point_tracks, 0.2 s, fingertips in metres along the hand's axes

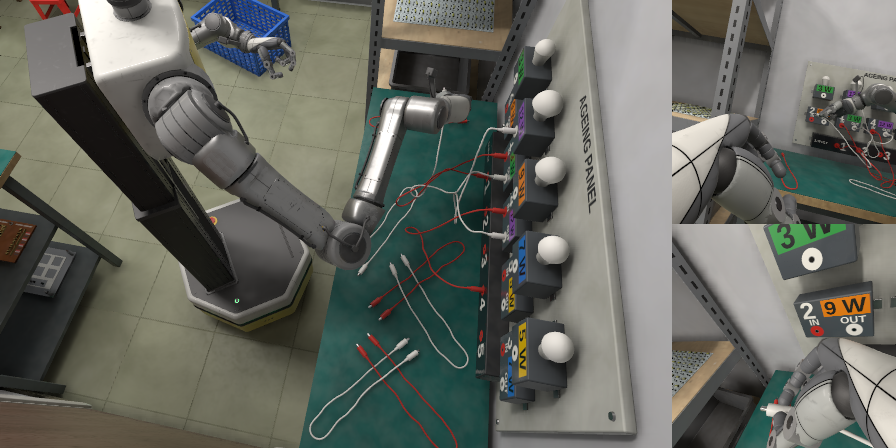R 291 -340 1103, -9 -46 89, 99 7 14, 0, tips 18 39 122, 20 61 123, 7 49 67, -11 47 60. L -152 -464 1272, 49 86 14, -85 44 28, 11, tips 17 -32 122, 18 -70 124, 7 -47 80, -11 -44 71. Base. Camera 1868, -2 -45 -90
0: (459.8, 104.7, 0.997)
1: (440.3, 95.2, 1.102)
2: (447.4, 96.1, 1.105)
3 thumb: (0.018, 0.039, 0.122)
4 index: (0.020, 0.061, 0.123)
5 middle: (0.007, 0.049, 0.067)
6 ring: (-0.011, 0.047, 0.060)
10: (265.5, 36.4, 1.255)
11: (281.4, 75.0, 1.276)
12: (289.6, 69.6, 1.268)
13 thumb: (0.017, -0.032, 0.122)
14 index: (0.018, -0.070, 0.124)
15 middle: (0.007, -0.047, 0.080)
16 ring: (-0.011, -0.044, 0.071)
base: (0.000, 0.000, 0.000)

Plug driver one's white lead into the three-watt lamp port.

0: (462.5, 101.0, 0.972)
1: (444.4, 88.2, 1.074)
2: (451.5, 90.0, 1.077)
3 thumb: (0.019, 0.051, 0.118)
4 index: (0.022, 0.049, 0.117)
5 middle: (0.007, 0.048, 0.068)
10: (265.5, 36.4, 1.255)
11: (281.4, 75.1, 1.276)
12: (289.7, 69.6, 1.268)
13 thumb: (0.016, -0.032, 0.122)
14 index: (0.018, -0.070, 0.123)
